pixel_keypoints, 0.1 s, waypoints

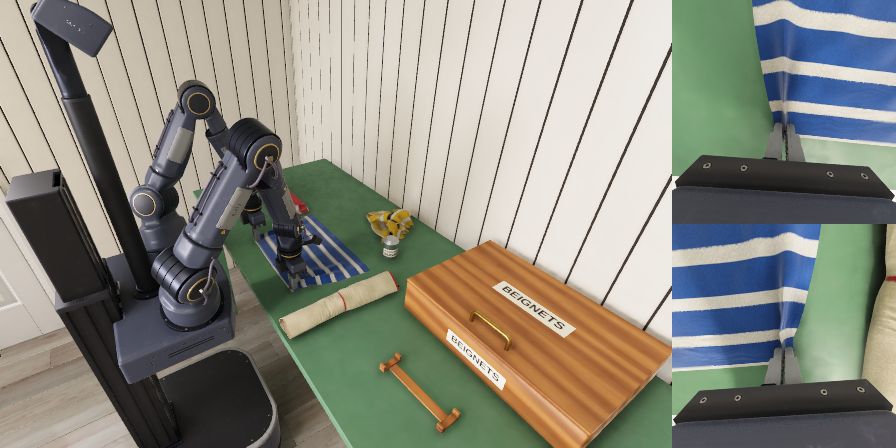R -132 190 1140, 1 84 55, 53 46 -71, 3. L -295 49 1358, 1 84 54, 53 46 -71, 5. Base. Camera 794, -1 -84 -55

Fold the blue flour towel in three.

R454544503456587501458591507 L416479499422521503420519497 B499499500
